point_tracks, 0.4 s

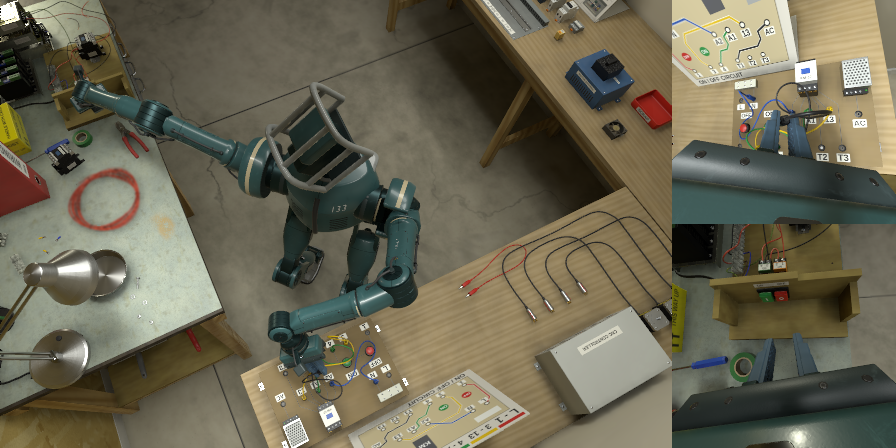R -822 -413 1629, -34 -9 94, 81 -54 24, 26. L -44 395 1287, 44 70 57, -90 34 28, 12. Base. Camera 1532, 1 -40 -92
0: (88.6, 96.4, 1.517)
1: (87.4, 105.0, 1.623)
2: (99.8, 98.5, 1.634)
10: (297.3, 345.4, 1.219)
11: (313.5, 371.4, 1.292)
12: (324.1, 368.4, 1.283)
base: (0.000, 0.000, 0.000)

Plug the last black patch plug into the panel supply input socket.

0: (88.6, 96.3, 1.516)
1: (87.3, 105.0, 1.623)
2: (99.8, 98.5, 1.634)
10: (267.3, 357.4, 1.246)
11: (282.8, 392.9, 1.287)
12: (289.6, 389.7, 1.288)
